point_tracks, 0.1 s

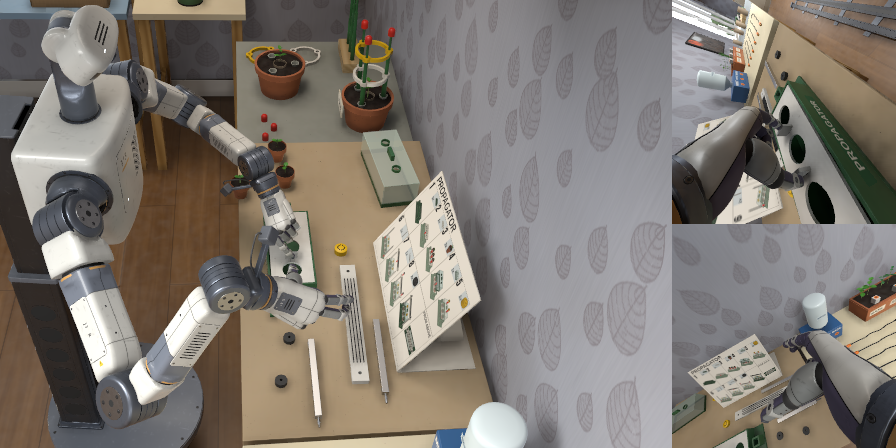R -30 113 1370, 27 -13 95, 84 52 -17, 96, tips 15 -12 123, 24 105 124, 6 106 125, -10 40 66, -21 39 60. L -120 43 1960, 42 59 69, -12 -72 68, 54, tips 15 0 125, 15 -93 126, 6 -45 62, -10 -43 56, -22 -42 51. Camera 2295, 7 -70 -71
0: (297.3, 300.5, 1.255)
1: (291.9, 268.5, 1.379)
2: (345.5, 302.8, 1.360)
3: (0.015, -0.012, 0.123)
4: (0.024, 0.105, 0.124)
5: (0.006, 0.106, 0.125)
6: (-0.010, 0.040, 0.066)
7: (-0.021, 0.039, 0.060)
10: (266.3, 211.9, 1.877)
11: (287.6, 229.4, 1.986)
12: (289.8, 250.5, 1.935)
13: (0.015, 0.000, 0.125)
14: (0.015, -0.093, 0.126)
15: (0.006, -0.045, 0.062)
16: (-0.010, -0.043, 0.056)
17: (-0.022, -0.042, 0.051)

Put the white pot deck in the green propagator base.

0: (297.7, 300.6, 1.255)
1: (292.2, 268.6, 1.380)
2: (345.8, 302.9, 1.360)
4: (0.024, 0.106, 0.124)
5: (0.005, 0.106, 0.125)
7: (-0.021, 0.040, 0.060)
10: (265.0, 213.3, 1.882)
11: (287.4, 232.7, 1.984)
12: (289.1, 249.3, 1.943)
13: (0.015, -0.020, 0.125)
14: (0.016, -0.075, 0.127)
15: (0.006, -0.044, 0.063)
16: (-0.011, -0.043, 0.056)
17: (-0.022, -0.041, 0.051)
